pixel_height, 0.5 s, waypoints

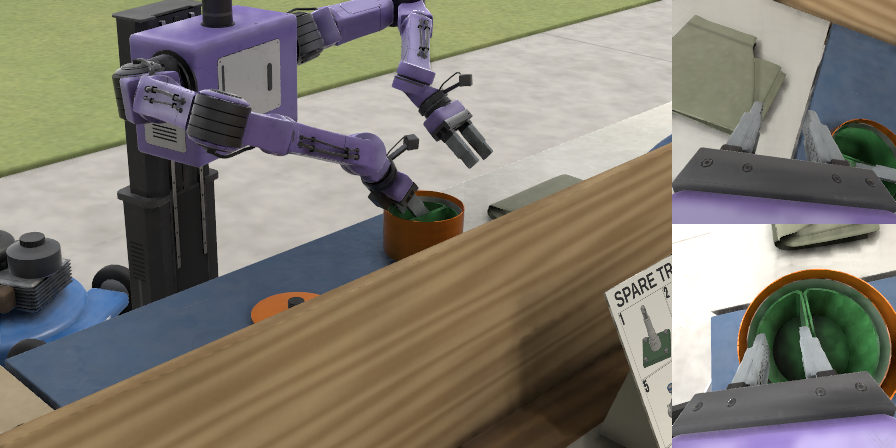R 156 824 1903, 51 73 46, 66 1 -75, 40. L 295 743 1992, 63 64 -44, -58 0 -82, 52. Base. Camera 902, 0 41 91, 100 0 0

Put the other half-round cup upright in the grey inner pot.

R408187129499504499493 L471154166500506500500
